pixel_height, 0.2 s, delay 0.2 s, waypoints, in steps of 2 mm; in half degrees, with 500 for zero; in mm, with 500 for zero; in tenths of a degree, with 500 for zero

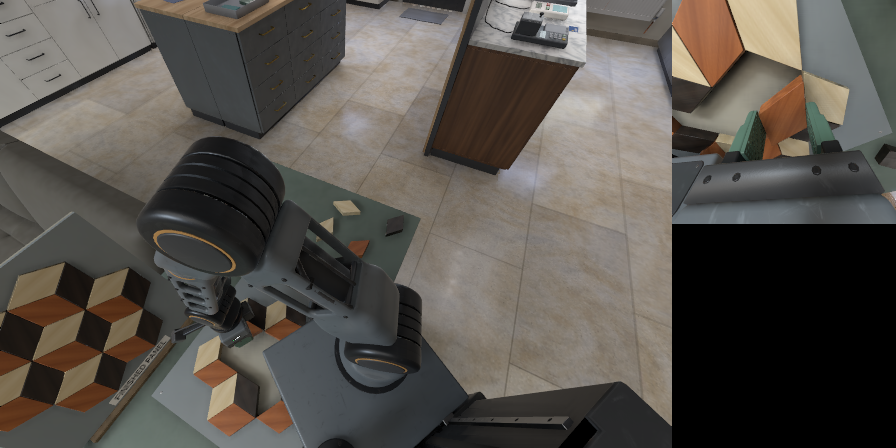R -233 697 178, 0 100 -1, -54 0 84, 51. Base. Camera 1600, 0 82 57, 100 0 0

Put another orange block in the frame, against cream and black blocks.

R240330444501499499497 B500500500
